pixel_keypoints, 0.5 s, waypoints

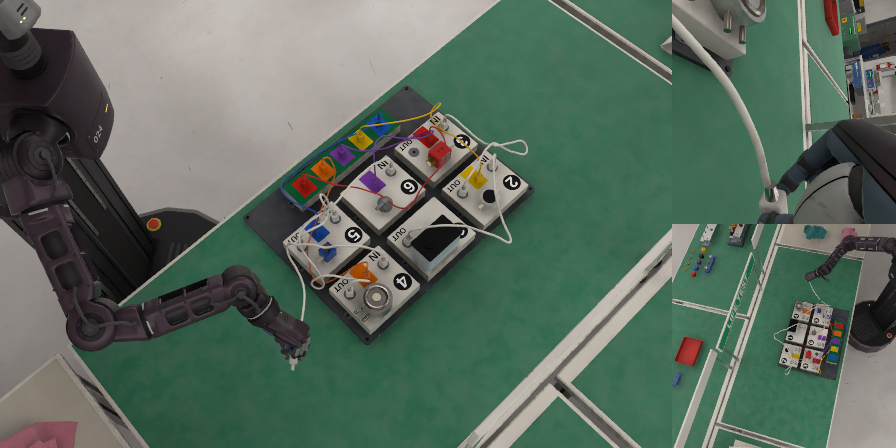R -83 260 1411, -1 83 55, 99 7 -9, 4, tips 13 27 104, 13 50 105, 5 38 53, -8 35 48, -18 34 43. Base. Camera 1486, -5 -44 -90

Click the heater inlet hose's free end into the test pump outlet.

R446639387451664427459667426t503520492i504481491m500499500r499500500l500501500 B500500500
